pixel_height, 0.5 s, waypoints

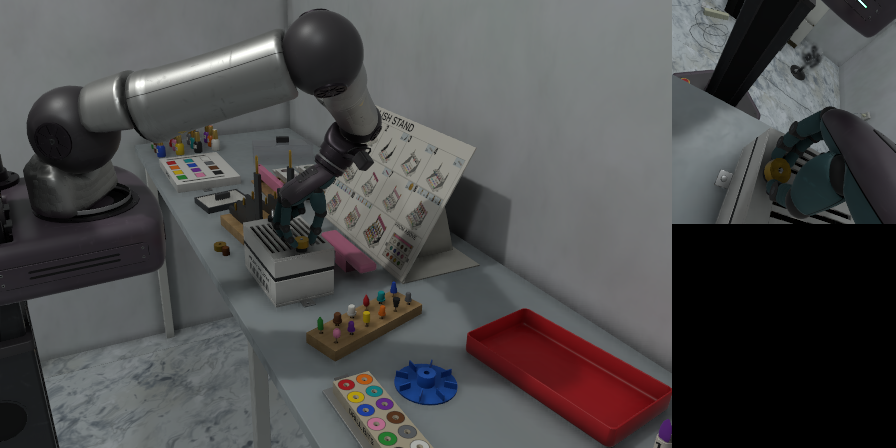R -59 474 1012, 0 100 1, -96 1 -29, 20, tips 15 29 124, 24 63 125, 6 64 125, -10 43 56, -22 42 51. Base. Camera 599, 0 40 92, 100 -1 0

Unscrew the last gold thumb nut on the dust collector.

R301237125499462500512t501494500i500506500m500506500r500499505l500499503 B500500500
